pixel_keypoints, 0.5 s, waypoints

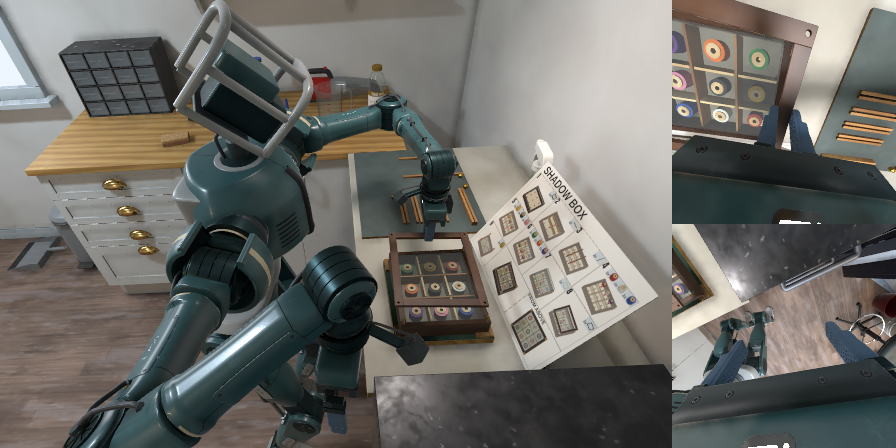R 13 215 546, 5 74 67, -17 67 -72, 110. L 236 24 1017, 5 74 67, 3 -67 74, 17. Base. Camera 834, -5 -74 -67

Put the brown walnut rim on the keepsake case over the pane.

R505658499515670499500805498 L595473505589523498590532510 B500500500
